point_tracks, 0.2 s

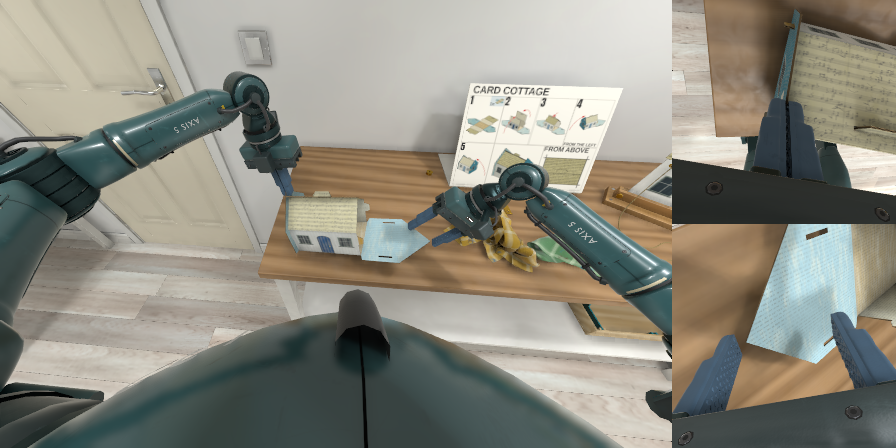R 210 21 555, -54 45 71, -81 -50 -30, 70. L -114 -81 552, 18 67 72, 96 4 -28, 1. Base. Head 4 49. Camera 524, 0 -65 -76
0: (473.5, 206.3, 0.470)
1: (437.5, 241.2, 0.569)
2: (410.7, 222.4, 0.541)
10: (265.8, 140.8, 0.466)
11: (290.0, 188.2, 0.549)
12: (281.9, 188.2, 0.555)
base: (0.000, 0.000, 0.000)
head: (0.078, 0.864)

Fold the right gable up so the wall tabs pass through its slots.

0: (460.7, 212.9, 0.488)
1: (428.0, 245.6, 0.586)
2: (401.6, 227.6, 0.559)
10: (265.7, 140.7, 0.466)
11: (289.9, 188.1, 0.549)
12: (282.1, 188.2, 0.555)
